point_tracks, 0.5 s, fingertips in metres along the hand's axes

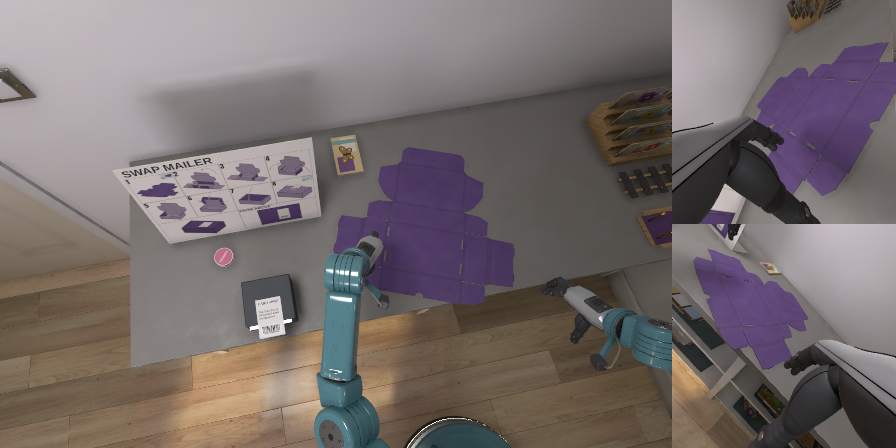R 505 201 876, 2 44 90, -29 -86 42, 96, tips 15 -12 123, 21 106 124, 4 106 125. L 71 97 917, -4 44 90, -45 80 -40, 96, tips 15 12 123, 21 -106 124, 4 -106 125. Base. Camera 1812, 0 -36 -93
0: (590.0, 298.5, 0.768)
1: (573.9, 337.8, 0.851)
2: (546.1, 288.5, 0.900)
3 thumb: (0.015, -0.012, 0.123)
4 index: (0.021, 0.106, 0.124)
5 middle: (0.004, 0.106, 0.125)
10: (371.3, 244.6, 0.810)
11: (354.5, 285.4, 0.894)
12: (375.2, 244.1, 0.941)
13 thumb: (0.015, 0.012, 0.123)
14 index: (0.021, -0.106, 0.124)
15 middle: (0.004, -0.106, 0.125)
base: (0.000, 0.000, 0.000)

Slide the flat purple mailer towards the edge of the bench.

0: (590.1, 298.4, 0.767)
1: (574.0, 337.8, 0.851)
2: (546.2, 288.5, 0.900)
10: (371.4, 244.6, 0.809)
11: (354.5, 285.4, 0.894)
12: (375.3, 244.1, 0.941)
base: (0.045, -0.019, 0.038)
